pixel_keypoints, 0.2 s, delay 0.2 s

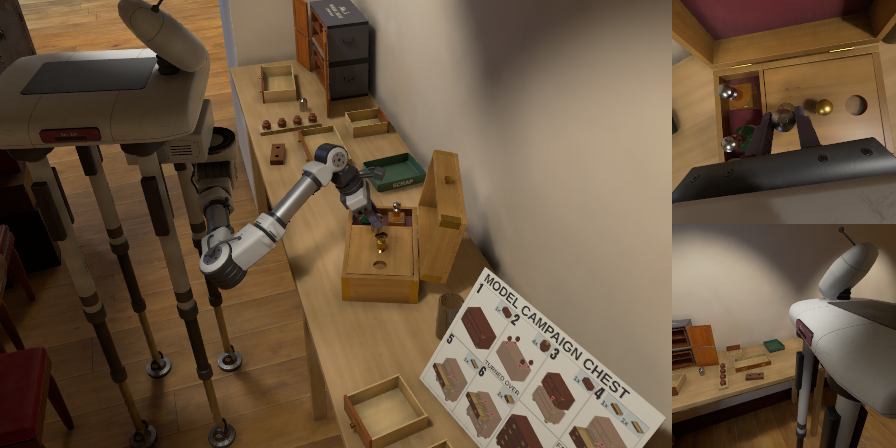R 107 -12 1585, 53 66 53, 1 62 -79, 30. Base. Camera 1115, -3 -79 -62

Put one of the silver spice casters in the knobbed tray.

R517445501540489494540496508
